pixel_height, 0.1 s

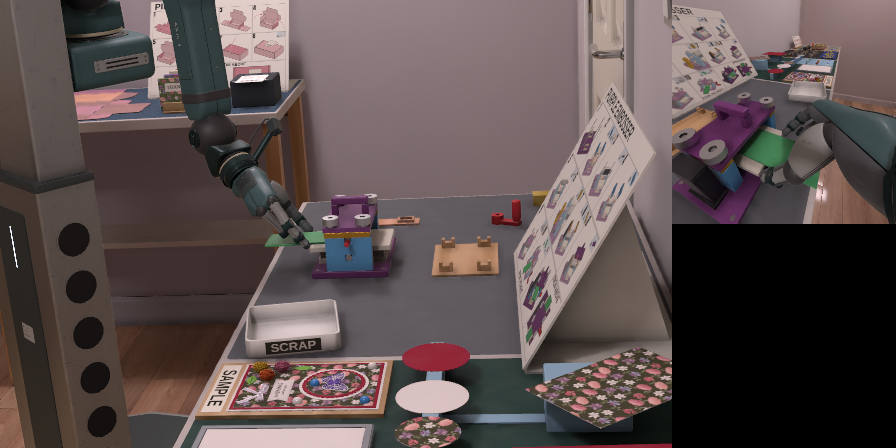R -92 538 1682, 66 75 -4, -5 -1 -100, 42, tips 15 8 125, 15 85 126, 7 45 64. Base. Camera 591, -2 30 95, 100 8 0

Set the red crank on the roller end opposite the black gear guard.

R303233053500500500503t501498500i500503500m500498507 B500500500
